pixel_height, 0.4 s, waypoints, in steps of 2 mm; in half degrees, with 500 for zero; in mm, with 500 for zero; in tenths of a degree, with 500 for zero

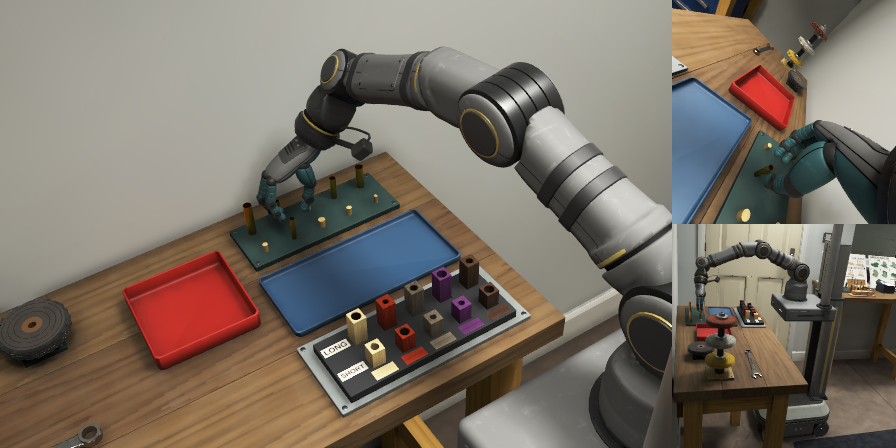R -130 785 918, 0 100 0, -96 0 -27, 24, tips 13 21 105, 20 58 105, 6 58 105. Base. Camera 1673, -6 67 74, 100 8 0

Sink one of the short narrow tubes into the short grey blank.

R292216435500500500482t500510500i500490500m500491500 B500500500
